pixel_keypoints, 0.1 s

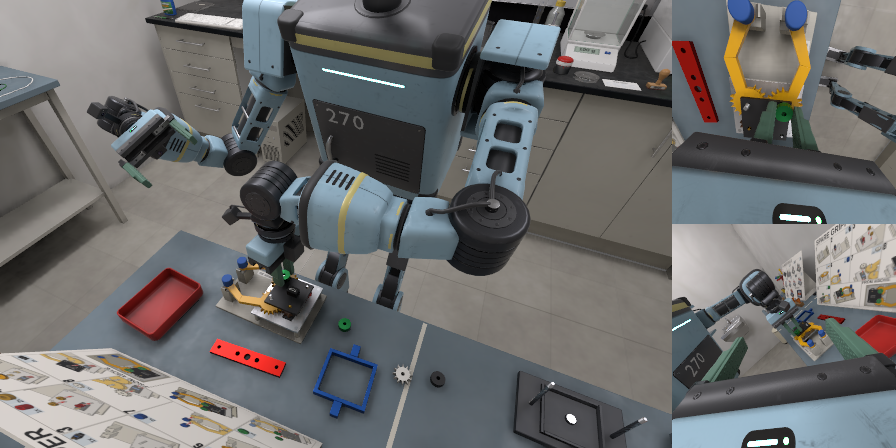R -329 -126 683, 73 53 -44, -65 74 -19, 110. L -102 97 681, -1 72 70, 52 -60 62, 22. Base. Camera 618, 1 -72 -70

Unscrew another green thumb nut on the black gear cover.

R303364500 L440509500449567491446579508 B500500500
